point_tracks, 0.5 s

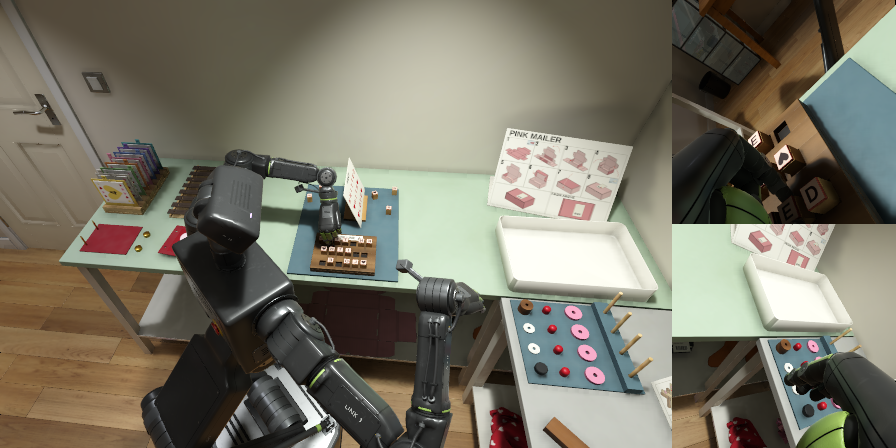R 262 210 925, 2 70 72, 78 -46 42, 96, tips 15 -12 123, 21 106 124, 4 106 125, -13 107 122, -28 104 102. L -22 52 1420, 17 68 72, 11 -74 67, 7, tips 16 -31 124, 16 -61 125, 7 -45 63, -10 -43 56, -22 -42 51. Base. Camera 1107, -2 -70 -72
0: (459.0, 283.6, 0.838)
1: (431.4, 328.5, 0.900)
2: (464.7, 300.6, 0.949)
3: (0.015, -0.012, 0.123)
4: (0.021, 0.106, 0.124)
5: (0.004, 0.106, 0.125)
6: (-0.013, 0.107, 0.122)
7: (-0.028, 0.104, 0.102)
10: (322.0, 214.2, 1.334)
11: (329.1, 234.8, 1.429)
12: (328.2, 240.6, 1.411)
13: (0.016, -0.031, 0.124)
14: (0.016, -0.061, 0.125)
15: (0.007, -0.045, 0.063)
16: (-0.010, -0.043, 0.056)
17: (-0.022, -0.042, 0.051)
base: (0.000, 0.000, 0.000)

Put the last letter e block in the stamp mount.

0: (459.1, 283.6, 0.838)
1: (431.4, 328.5, 0.900)
2: (464.7, 300.6, 0.949)
10: (321.9, 214.4, 1.334)
11: (329.0, 234.3, 1.431)
12: (328.0, 241.4, 1.409)
13: (0.016, -0.026, 0.124)
14: (0.016, -0.066, 0.125)
17: (-0.021, -0.041, 0.051)
